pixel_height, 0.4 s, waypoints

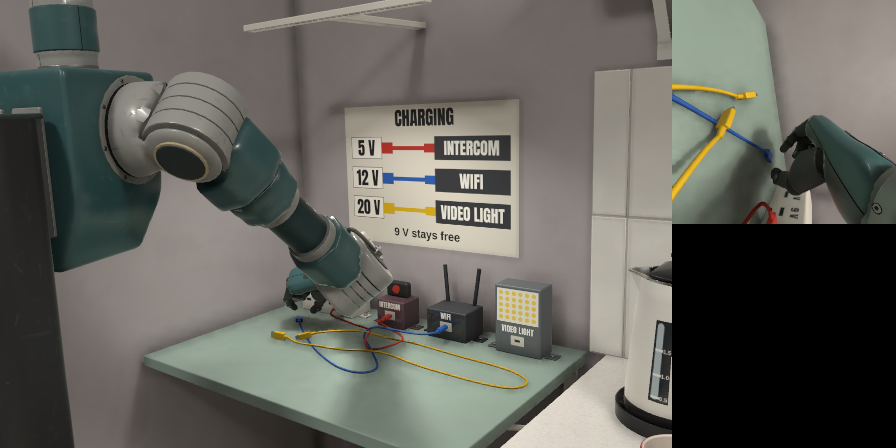R -90 418 1393, -10 76 64, -98 -19 8, 15, tips 15 26 124, 15 67 125, 7 44 74, -10 40 66, -22 39 60. Base. Camera 455, -1 17 99, 100 5 0

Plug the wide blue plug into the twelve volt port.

R299310027494481483501t500499500i500501500m500500499l500500500 B500500500
